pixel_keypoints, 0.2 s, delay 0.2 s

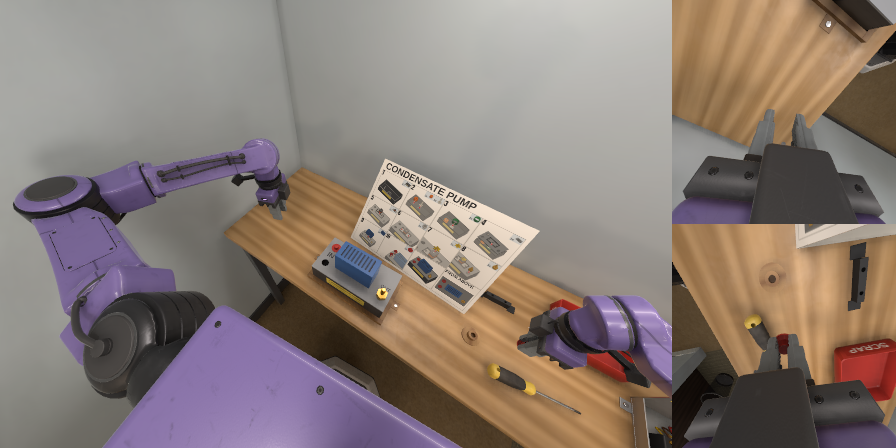R 439 277 512, 0 60 80, 59 -64 49, 14. L -177 -39 706, 1 60 80, -23 78 -58, 26. Base. Camera 689, 0 -60 -80

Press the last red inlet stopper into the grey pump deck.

R681619514645648519648637505 L434438500 B500500500
